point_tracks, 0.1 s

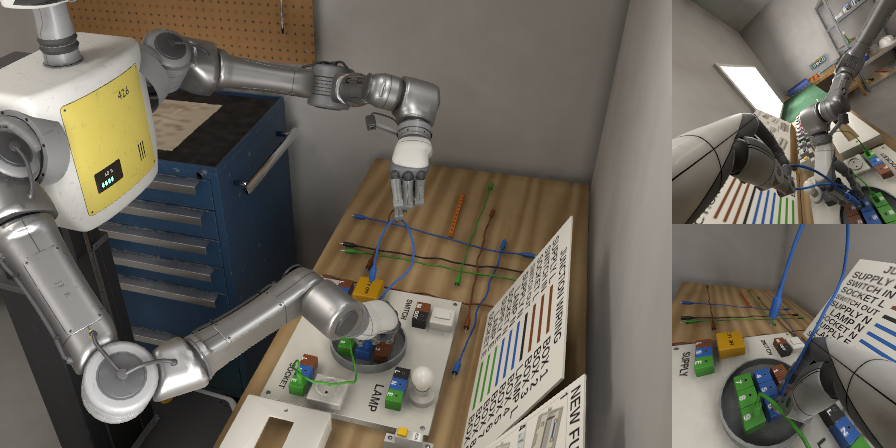R 60 219 1305, -11 59 80, 89 -29 34, 1, tips 16 37 135, 17 61 137, 7 48 74, -11 45 66. L 117 -10 1217, -2 97 24, 14 -23 96, 0, tips 19 -46 123, 19 -59 125, 7 -48 68, -11 -46 60. Base. Camera 966, -3 -83 -56
0: (376.1, 305.2, 1.210)
1: (361.4, 337.6, 1.302)
2: (370.9, 333.8, 1.309)
3: (0.016, 0.037, 0.135)
4: (0.017, 0.061, 0.137)
5: (0.007, 0.048, 0.074)
6: (-0.011, 0.045, 0.066)
10: (402.6, 151.2, 1.188)
11: (399.7, 216.0, 1.226)
12: (399.2, 218.5, 1.207)
13: (0.019, -0.046, 0.123)
14: (0.019, -0.059, 0.125)
15: (0.007, -0.048, 0.068)
16: (-0.011, -0.046, 0.060)
base: (0.000, 0.000, 0.000)

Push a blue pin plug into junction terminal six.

0: (376.4, 304.1, 1.206)
1: (360.9, 336.9, 1.298)
2: (371.9, 332.6, 1.306)
3: (0.016, 0.033, 0.134)
4: (0.017, 0.067, 0.136)
5: (0.007, 0.047, 0.079)
6: (-0.011, 0.044, 0.070)
10: (402.5, 151.3, 1.188)
11: (399.6, 216.1, 1.226)
12: (399.1, 218.6, 1.207)
13: (0.021, -0.063, 0.115)
14: (0.023, -0.043, 0.115)
15: (0.007, -0.048, 0.067)
